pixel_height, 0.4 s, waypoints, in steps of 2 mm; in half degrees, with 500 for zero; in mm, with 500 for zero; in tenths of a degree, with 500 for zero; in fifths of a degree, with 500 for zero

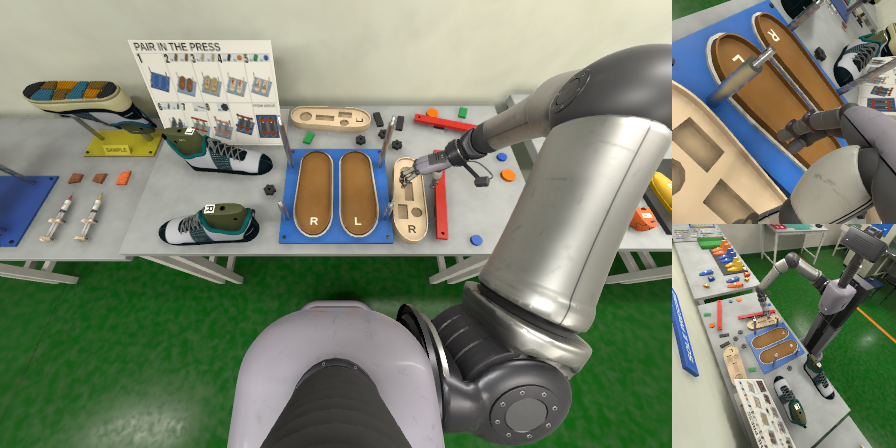R 234 539 364, -1 100 0, -100 -1 7, 69, tips 13 -1 105, 20 80 105, 5 80 105, -8 34 56. Base. Head 0 66. Camera 1443, 0 91 41, 100 0 0

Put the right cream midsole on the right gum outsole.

R417183452500500500512t499471486i498530484m498528488r497568537 B501499500 E500500
